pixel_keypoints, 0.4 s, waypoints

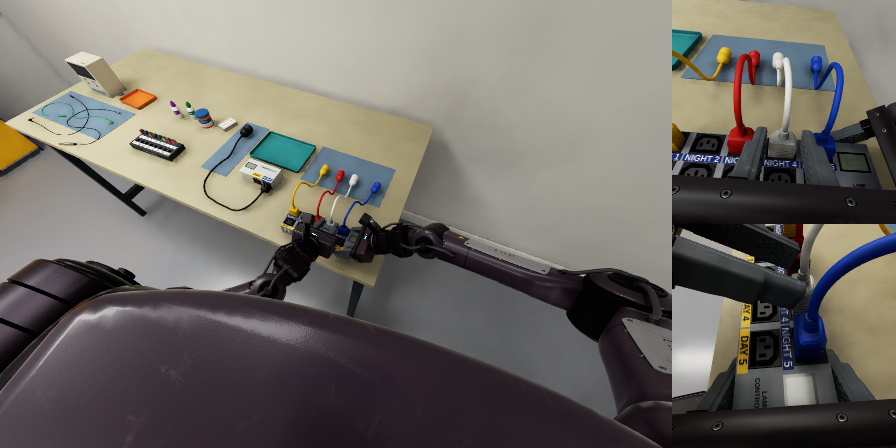R 24 58 737, -68 7 73, 41 -78 47, 75. L -21 2 696, 36 -42 83, 91 36 -22, 33. Camera 1485, 0 -51 -86

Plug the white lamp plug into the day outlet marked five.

R537527506502544509512511502 L476528538501504533486495533
